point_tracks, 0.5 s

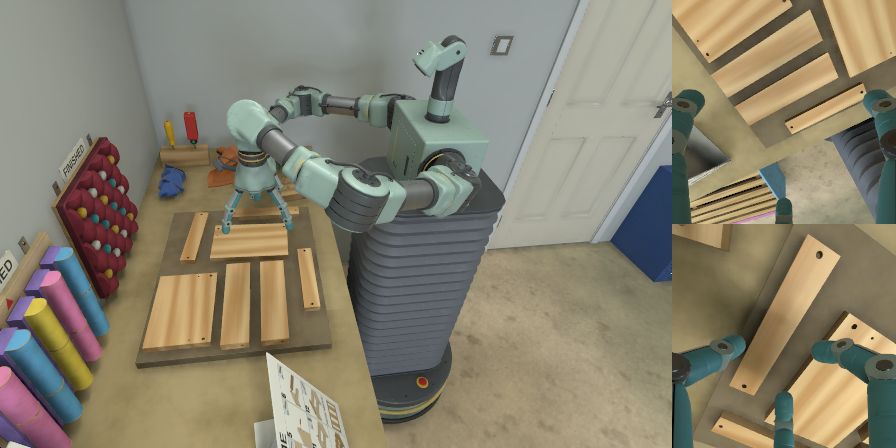R -244 -104 1337, -5 78 63, 14 63 -76, 62, tips 0 -46 146, 31 18 145, -31 18 145. L -186 -19 925, -6 78 63, -16 -63 76, 142, tips 0 82 147, 71 -41 147, -71 -41 147. Base. Camera 900, 6 -78 -63
0: (261.5, 162.3, 1.262)
1: (263.8, 186.1, 1.369)
2: (263.9, 199.8, 1.306)
3: (0.000, -0.046, 0.146)
4: (0.031, 0.018, 0.145)
5: (-0.031, 0.018, 0.145)
10: (253.1, 171.3, 0.850)
11: (256.6, 195.3, 0.987)
12: (257.0, 237.1, 0.863)
13: (0.000, 0.082, 0.147)
14: (0.071, -0.041, 0.147)
15: (-0.071, -0.041, 0.147)
base: (0.000, 0.000, 0.000)

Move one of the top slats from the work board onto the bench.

0: (261.8, 166.9, 1.273)
1: (263.5, 188.7, 1.387)
2: (264.0, 205.7, 1.310)
3: (0.000, -0.049, 0.147)
4: (0.043, 0.025, 0.147)
5: (-0.043, 0.025, 0.147)
10: (253.3, 171.1, 0.850)
11: (256.8, 195.1, 0.987)
12: (257.2, 236.9, 0.863)
